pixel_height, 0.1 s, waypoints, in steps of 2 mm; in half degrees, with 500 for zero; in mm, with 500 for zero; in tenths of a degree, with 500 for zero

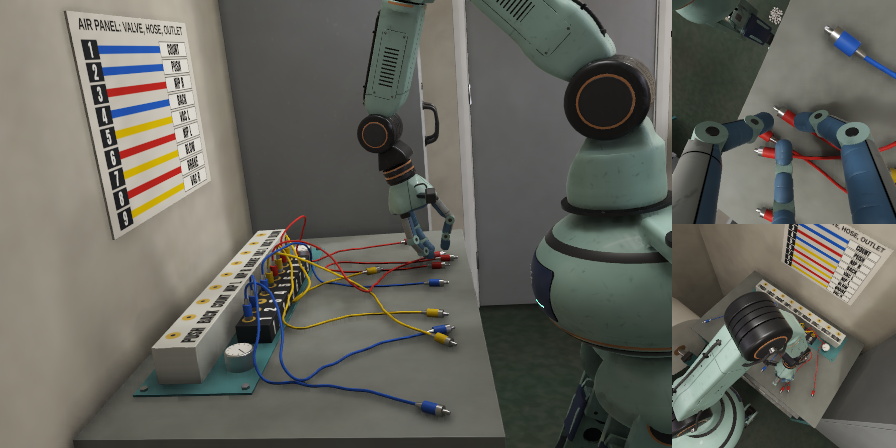R 153 375 1133, 33 94 -5, -93 34 16, 24, tips 0 -20 147, 17 10 147, -17 10 146. Base. Camera 1271, -3 26 96, 99 11 0

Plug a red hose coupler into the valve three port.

R430245449499500500499t500500500i500500500m500500500 B500500500
